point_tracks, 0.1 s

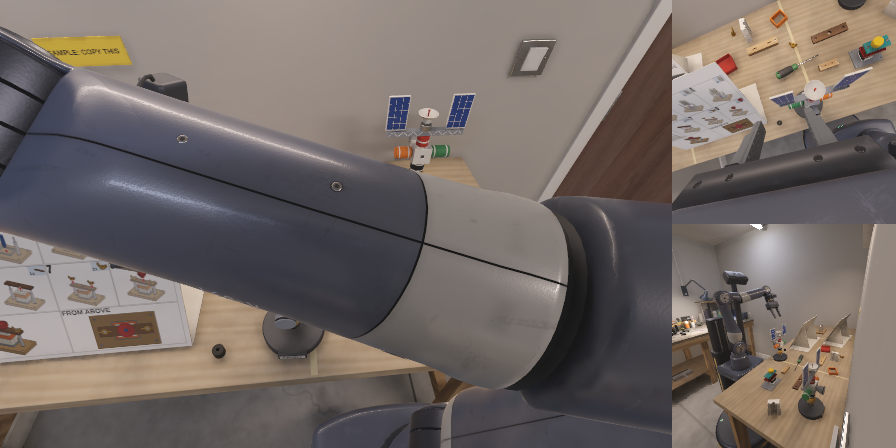R -150 14 355, -2 24 97, 100 -3 2, 58. Base. Head -5 47. Camera 1510, 0 -68 -73
0: (131.1, 203.1, 0.238)
1: (159.8, 237.1, 0.354)
2: (232.7, 235.1, 0.356)
base: (0.000, 0.000, 0.000)
head: (-0.087, 0.820)

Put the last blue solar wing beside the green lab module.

done
